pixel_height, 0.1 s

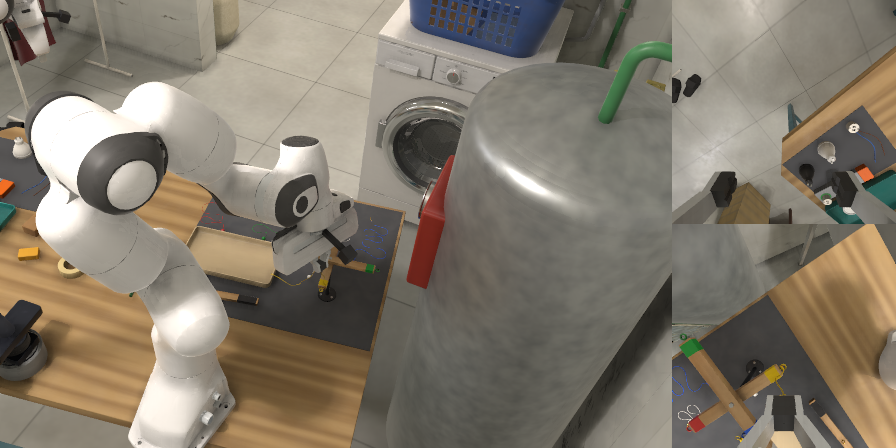R 41 1027 878, 19 96 -23, -73 -2 -68, 0. L -735 991 1563, 4 100 5, 55 2 -83, 80. Camera 1218, 5 72 70, 100 -7 0

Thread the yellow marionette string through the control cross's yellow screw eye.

R319264189 L036047227
